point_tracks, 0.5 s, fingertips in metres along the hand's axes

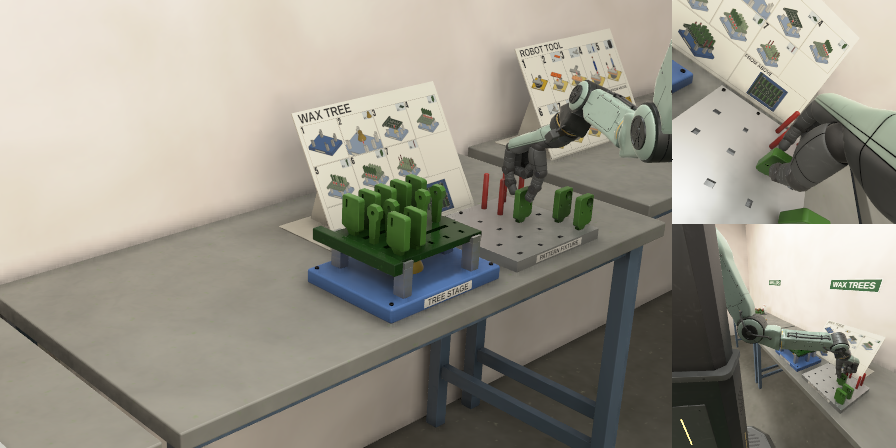R 396 -71 2279, -6 91 41, -65 -35 67, 11, tips 20 35 149, 21 78 150, 8 52 89, -13 48 80. Base. Camera 863, 2 -92 -38
0: (528.6, 136.3, 2.230)
1: (526.8, 191.8, 2.269)
2: (515.5, 187.0, 2.290)
3 thumb: (0.020, 0.035, 0.149)
4 index: (0.021, 0.078, 0.150)
5 middle: (0.008, 0.052, 0.089)
6 ring: (-0.013, 0.048, 0.080)
base: (0.000, 0.000, 0.000)

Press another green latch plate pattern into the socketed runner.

0: (528.9, 136.9, 2.230)
1: (525.3, 191.6, 2.272)
2: (517.7, 188.4, 2.287)
3 thumb: (0.020, 0.043, 0.149)
4 index: (0.021, 0.072, 0.150)
5 middle: (0.008, 0.052, 0.090)
6 ring: (-0.013, 0.048, 0.079)
